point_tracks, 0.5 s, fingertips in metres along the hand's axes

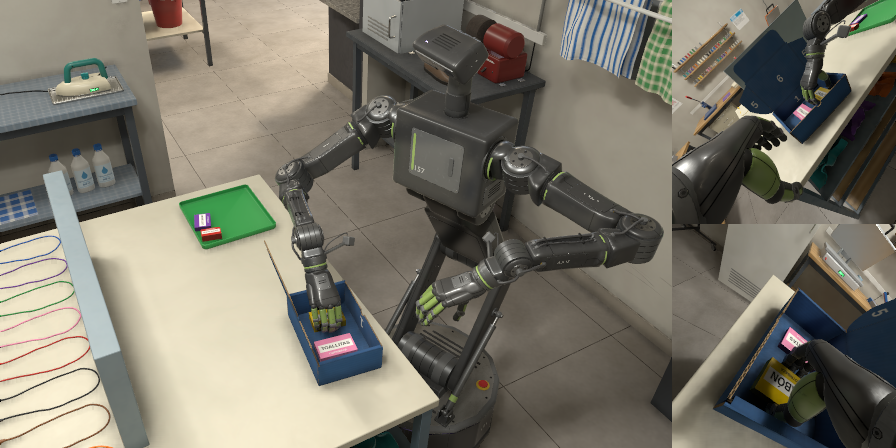R -16 244 1620, 0 80 60, 35 56 -75, 51, tips 16 10 124, 21 77 125, 4 76 125, -13 75 121, -28 73 109. L 237 207 1432, -17 79 59, 98 10 14, 66, tips 15 -6 124, 21 -88 126, 4 -87 125, -13 -88 122, -27 -89 109. Base. Camera 1180, 0 -80 -60
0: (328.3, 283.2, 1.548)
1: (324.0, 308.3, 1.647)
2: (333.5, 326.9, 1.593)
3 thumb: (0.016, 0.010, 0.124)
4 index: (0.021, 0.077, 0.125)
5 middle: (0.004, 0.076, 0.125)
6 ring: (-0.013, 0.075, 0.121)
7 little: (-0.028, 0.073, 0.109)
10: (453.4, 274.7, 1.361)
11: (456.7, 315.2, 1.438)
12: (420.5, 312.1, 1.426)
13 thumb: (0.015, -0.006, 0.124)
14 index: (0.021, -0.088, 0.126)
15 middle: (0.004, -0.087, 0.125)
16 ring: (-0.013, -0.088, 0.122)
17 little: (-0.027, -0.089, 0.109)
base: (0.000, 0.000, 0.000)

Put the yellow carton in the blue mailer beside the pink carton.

0: (328.3, 283.5, 1.548)
1: (322.6, 305.7, 1.656)
2: (335.0, 330.2, 1.586)
3 thumb: (0.015, 0.004, 0.124)
4 index: (0.021, 0.092, 0.125)
5 middle: (0.004, 0.092, 0.125)
6 ring: (-0.013, 0.088, 0.121)
7 little: (-0.028, 0.090, 0.109)
10: (453.3, 274.8, 1.361)
11: (456.6, 315.3, 1.438)
12: (420.4, 312.2, 1.425)
